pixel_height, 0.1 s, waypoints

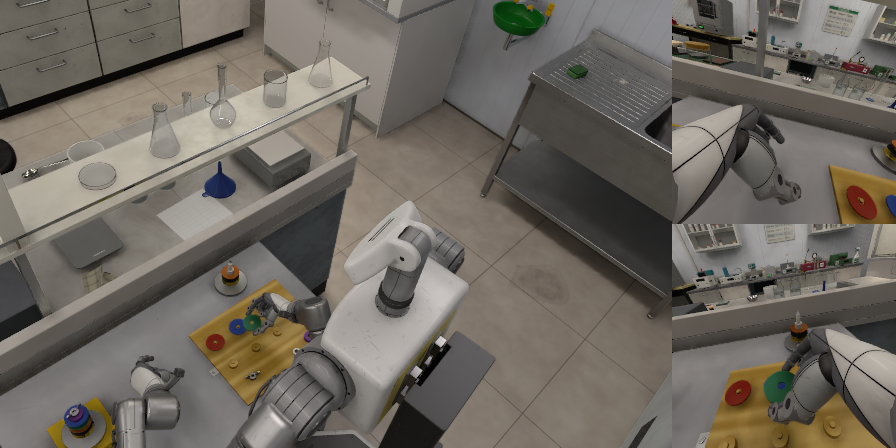R -61 1443 889, -62 75 -24, -35 1 94, 34, tips 13 14 134, 16 81 135, 7 48 72, -11 45 64. L -283 1425 721, 26 70 66, 93 0 -36, 45, tips 12 -9 134, 16 -93 136, 7 -47 81, -11 -43 72. Camera 1523, 10 74 67, 99 -13 0

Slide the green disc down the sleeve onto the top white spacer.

R246303101501508501485t500507500i501494499m500500500r500500500 L163364098500500500499t500500500m500500500r500500500
